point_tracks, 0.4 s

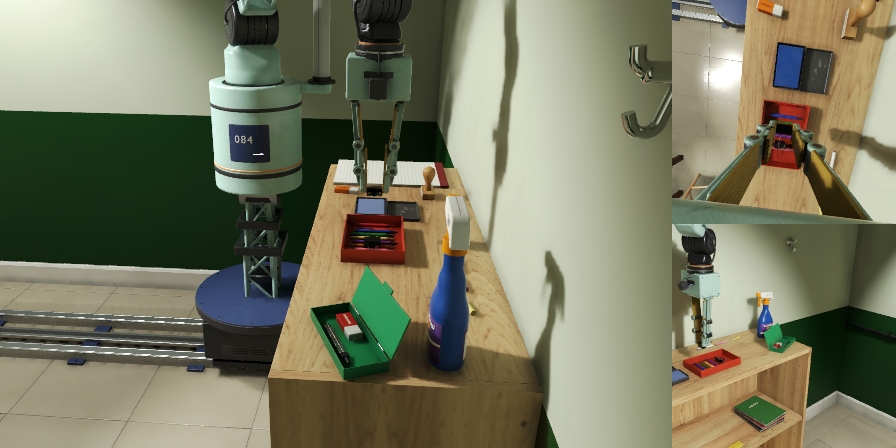R 78 -90 1184, -1 93 38, 100 4 -7, 31. Camera 488, 1 -93 -38
0: (376.2, 118.6, 1.138)
1: (361.3, 177.8, 1.186)
2: (386.8, 178.6, 1.182)

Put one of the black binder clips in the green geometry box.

0: (372.4, 122.7, 1.098)
1: (368.0, 184.4, 1.143)
2: (378.3, 184.7, 1.139)
